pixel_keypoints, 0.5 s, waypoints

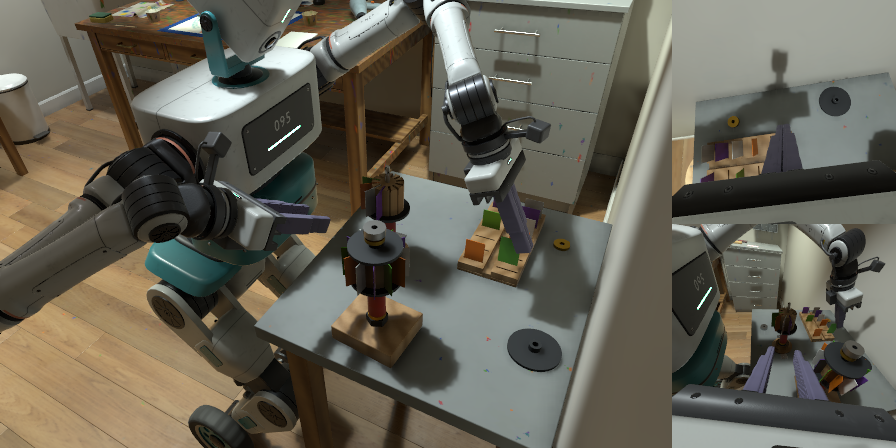R -38 -8 779, 63 3 77, 70 40 -59, 36. L 307 33 848, 42 83 37, -51 55 -66, 0. Base. Camera 652, -7 -79 -61

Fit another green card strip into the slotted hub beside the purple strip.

R414485500 L610326410625447401634440396 B500500500
